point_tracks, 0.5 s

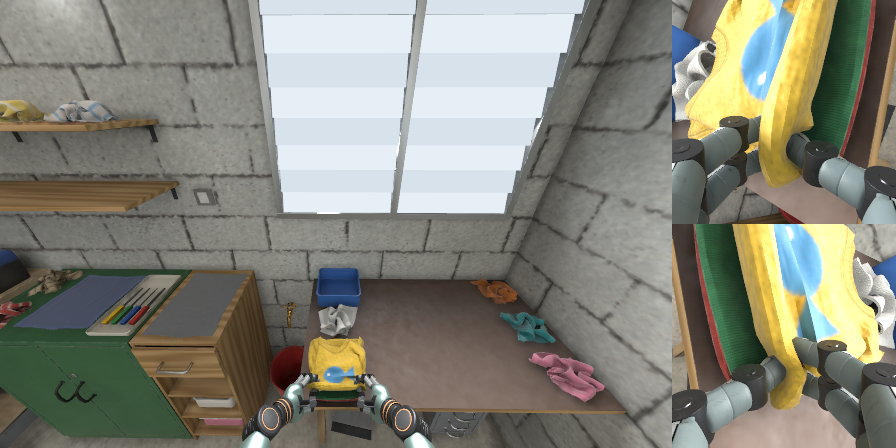R 78 541 745, -44 20 87, 19 -93 31, 0, tips 0 -6 142, 12 10 146, -12 11 146. L -71 539 744, 46 20 87, 19 93 -31, 2, tips 0 8 141, 12 -11 146, -12 -12 145. Base. Head 0 28. Camera 891, 0 -88 -47
0: (381.1, 404.0, 0.640)
1: (358.1, 389.2, 0.742)
2: (359.0, 382.3, 0.748)
3: (0.000, -0.006, 0.142)
4: (0.012, 0.010, 0.146)
5: (-0.012, 0.011, 0.146)
10: (290.8, 403.3, 0.640)
11: (314.0, 389.2, 0.741)
12: (313.0, 381.4, 0.748)
13: (0.000, 0.008, 0.141)
14: (0.012, -0.011, 0.146)
15: (-0.012, -0.012, 0.145)
base: (0.000, 0.000, 0.000)
head: (0.001, 0.487)

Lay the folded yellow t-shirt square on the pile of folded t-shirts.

0: (381.4, 403.8, 0.641)
1: (357.6, 394.5, 0.737)
2: (360.1, 376.9, 0.753)
3: (0.000, -0.028, 0.146)
4: (0.012, 0.027, 0.147)
5: (-0.012, 0.027, 0.147)
10: (290.9, 403.0, 0.641)
11: (314.8, 394.1, 0.737)
12: (312.4, 376.3, 0.753)
13: (0.000, 0.028, 0.145)
14: (0.012, -0.027, 0.147)
15: (-0.012, -0.027, 0.146)
head: (0.001, 0.490)
